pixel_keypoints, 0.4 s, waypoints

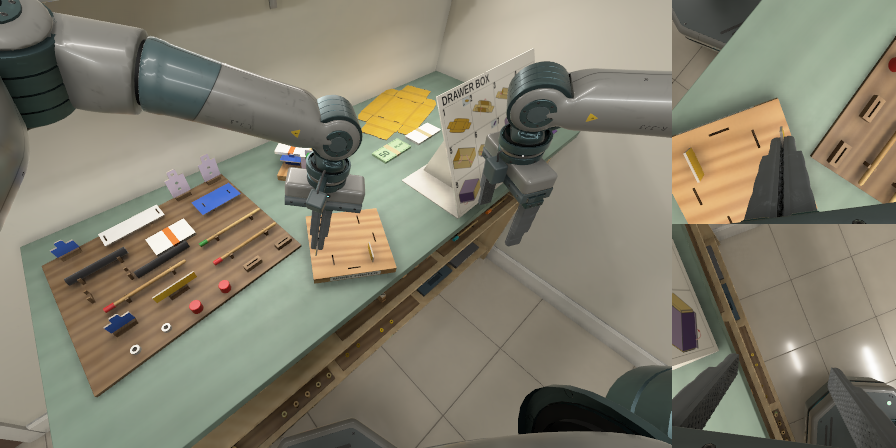R 325 -12 606, 21 61 76, 16 75 -64, 100. L -37 36 616, -13 66 74, -99 -11 -8, 2. Base. Camera 577, 0 -65 -76

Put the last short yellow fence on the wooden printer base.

R673423501646459501676525500 L509479546495537536502537539 B500500500
